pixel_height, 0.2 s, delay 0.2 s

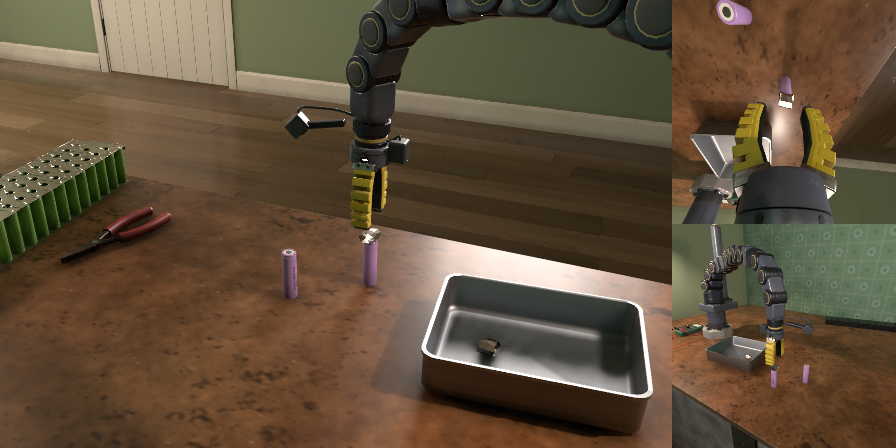R 42 373 780, -1 100 0, 35 1 94, 40. Camera 486, 0 45 89, 100 0 0

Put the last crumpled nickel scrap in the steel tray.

R370227082500514500498
